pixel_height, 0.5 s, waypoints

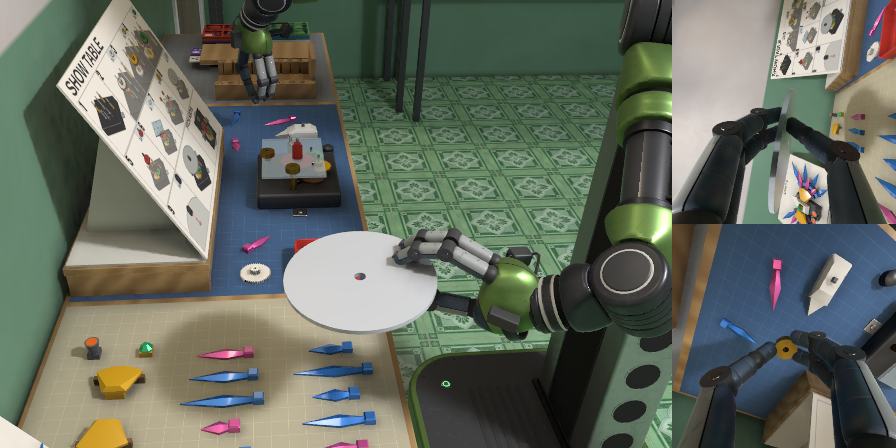R -149 538 1275, 1 100 0, 64 -1 -77, 14, tips 0 -16 144, 12 15 146, -12 15 146. L 89 448 603, -91 -17 37, -16 99 7, 0, tips 0 9 144, 12 -7 146, -12 -6 145. Base. Camera 625, 1 56 83, 100 -2 0

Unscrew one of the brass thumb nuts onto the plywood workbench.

R251113027500533500486t500521490i500483493m500484494 L407257177500500500500t500477488i500528482m500524485 B500500500
